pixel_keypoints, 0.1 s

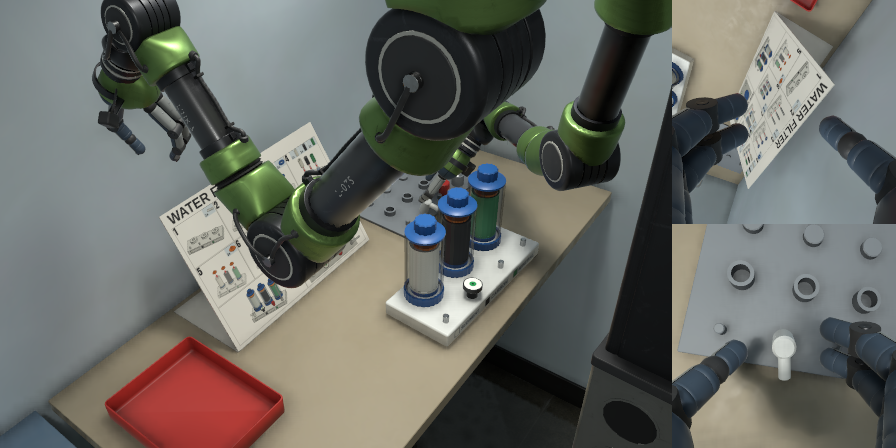R 216 -84 1569, -36 48 80, 44 -67 60, 50, tips 0 -34 146, 12 33 147, -12 32 146. L -275 -120 1044, 17 66 73, -95 -7 29, 49, tips 0 34 146, 12 -33 146, -12 -32 147. Base. Camera 1774, -6 -80 -60

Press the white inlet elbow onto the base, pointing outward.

R617402500585461499597430502t500500500m500500500 L290288500301382501342384499t500500500i500500500m500500500 B500500500
